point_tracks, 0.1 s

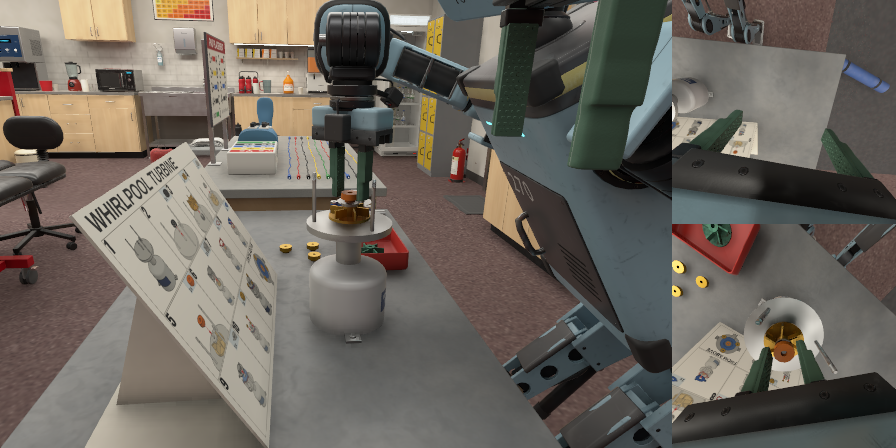R 22 -51 647, -1 95 32, 81 20 -56, 34. L 123 -57 255, -2 95 32, -4 32 -95, 110. Base. Camera 375, 1 -95 -32
0: (350.9, 106.8, 0.608)
1: (334.9, 186.4, 0.662)
2: (364.5, 191.9, 0.632)
10: (583.0, -114.7, 0.216)
11: (602.5, 143.8, 0.194)
12: (505.1, 117.6, 0.317)
base: (0.000, 0.000, 0.000)

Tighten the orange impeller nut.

0: (350.6, 107.1, 0.609)
1: (331.6, 188.5, 0.652)
2: (367.1, 190.2, 0.643)
10: (582.9, -114.5, 0.216)
11: (602.4, 144.0, 0.194)
12: (505.1, 117.7, 0.317)
